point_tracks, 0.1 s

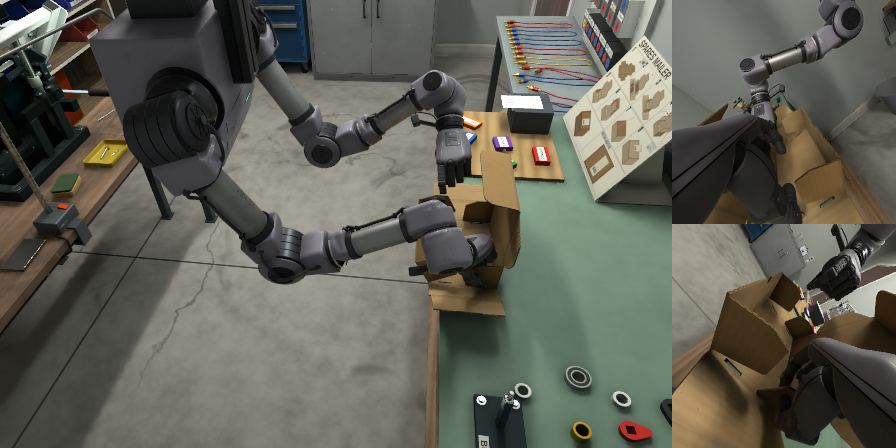R 301 109 1023, 49 67 55, 24 -71 66, 0, tips 15 36 108, 21 49 110, 5 45 62, -12 43 56, -28 40 51. L 263 -81 1137, 15 89 44, 17 -46 87, 24, tips 16 -20 108, 23 -74 110, 5 -44 74, -11 -40 66, -27 -38 60. Base. Camera 1660, -5 -74 -67
0: (456.6, 237.3, 0.957)
1: (476.5, 278.2, 1.016)
2: (477.0, 270.8, 1.029)
3: (0.015, 0.036, 0.108)
4: (0.021, 0.049, 0.110)
5: (0.005, 0.045, 0.062)
6: (-0.012, 0.043, 0.056)
7: (-0.028, 0.040, 0.051)
10: (443.5, 139.7, 1.084)
11: (445.9, 184.9, 1.156)
12: (446.6, 192.3, 1.117)
13: (0.016, -0.020, 0.108)
14: (0.023, -0.074, 0.110)
15: (0.005, -0.044, 0.074)
16: (-0.011, -0.040, 0.066)
17: (-0.027, -0.038, 0.060)
base: (0.000, 0.000, 0.000)

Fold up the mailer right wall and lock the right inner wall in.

0: (456.8, 238.3, 0.959)
1: (476.4, 279.2, 1.019)
2: (476.8, 271.8, 1.032)
3: (0.019, 0.054, 0.099)
4: (0.020, 0.031, 0.093)
5: (0.005, 0.045, 0.063)
7: (-0.027, 0.040, 0.051)
10: (443.2, 140.8, 1.087)
11: (445.9, 185.9, 1.158)
12: (446.5, 193.2, 1.120)
13: (0.016, -0.021, 0.108)
14: (0.023, -0.072, 0.110)
